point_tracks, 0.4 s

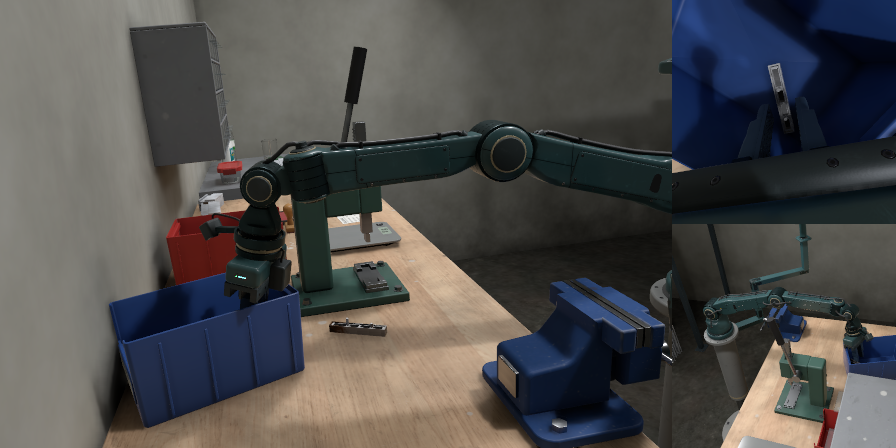R -122 152 771, -12 94 33, 25 -29 92, 26. Camera 418, -9 -96 -28
0: (257.6, 251.6, 0.732)
1: (244.9, 335.1, 0.750)
2: (257.4, 320.2, 0.792)

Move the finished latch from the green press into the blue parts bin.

0: (260.8, 204.2, 0.715)
1: (246.6, 290.6, 0.733)
2: (259.3, 277.8, 0.775)
